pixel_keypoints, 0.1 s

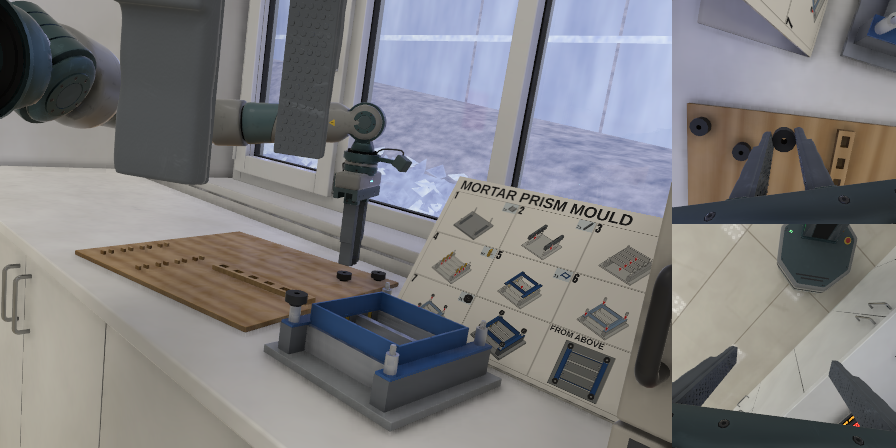R -32 -35 230, -13 97 19, 21 -16 96, 128. L 26 63 1155, -12 97 19, -38 13 -91, 30. Base. Camera 361, 13 -97 -19

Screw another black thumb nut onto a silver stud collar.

R453057498322370499468362499 L538433454531531466529528444
